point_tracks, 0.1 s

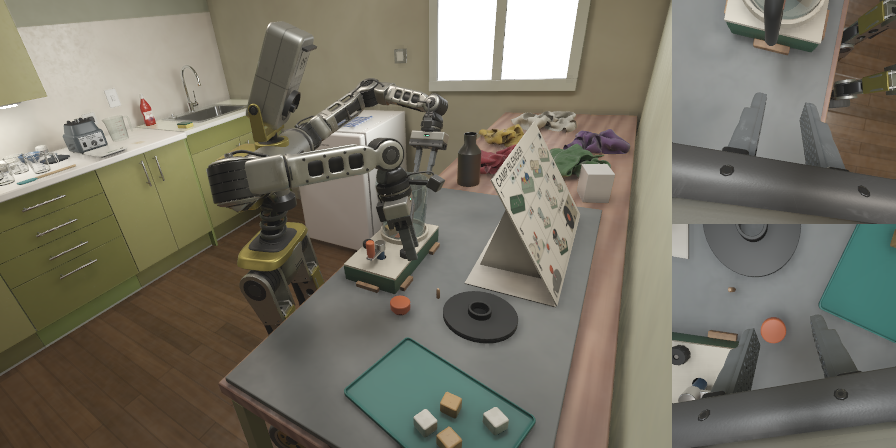R 161 51 810, 32 89 31, -22 39 -89, 49. L 280 -174 1238, -19 98 5, -81 -18 55, 33. Base. Camera 1589, -12 -88 -47
0: (395.7, 194.9, 0.773)
1: (411.9, 240.0, 0.841)
2: (410.4, 254.7, 0.779)
10: (429.3, 132.0, 1.232)
11: (414.3, 168.2, 1.253)
12: (429.7, 169.9, 1.224)
base: (0.000, 0.000, 0.000)

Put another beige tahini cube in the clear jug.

0: (398.6, 218.6, 0.738)
1: (419.6, 263.9, 0.801)
2: (414.6, 281.2, 0.742)
10: (429.3, 132.0, 1.232)
11: (414.3, 168.1, 1.252)
12: (429.8, 169.9, 1.223)
